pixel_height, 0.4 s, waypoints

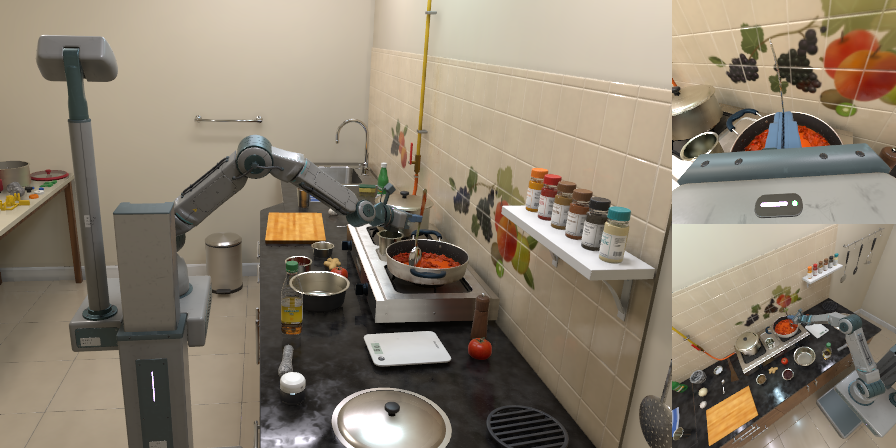R 271 545 1733, 83 21 52, 53 1 -85, 1. Base. Camera 861, 1 31 95, 100 -3 0

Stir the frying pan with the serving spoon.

R417197383500500500499 B500500500
